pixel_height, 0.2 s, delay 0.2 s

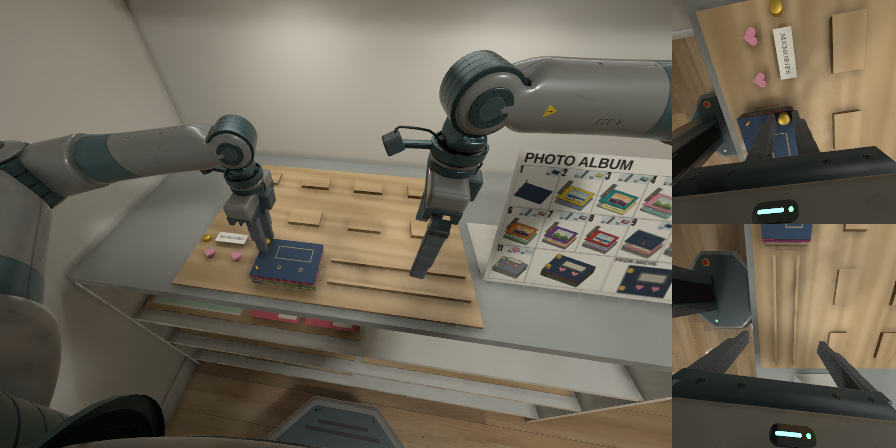R 159 362 293, 0 100 1, 28 -1 96, 128. L -172 470 382, 0 100 0, 16 0 99, 30. Base. Head 9 47. Camera 529, 0 73 68, 100 0 0

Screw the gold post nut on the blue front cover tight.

R420240167 L264239059500493500483 B500500500
